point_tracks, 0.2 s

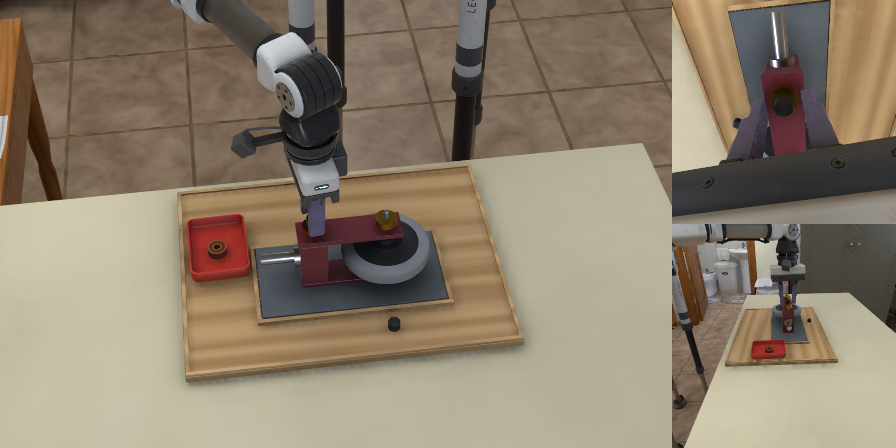R -32 -11 1502, 1 69 72, -26 -70 67, 34. Base. Camera 1227, -1 -69 -73
0: (309.4, 148.7, 1.415)
1: (316.4, 228.9, 1.484)
2: (306.5, 201.3, 1.520)
base: (0.000, 0.000, 0.000)

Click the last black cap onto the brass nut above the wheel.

0: (310.5, 138.3, 1.402)
1: (317.7, 219.8, 1.471)
2: (307.4, 192.2, 1.507)
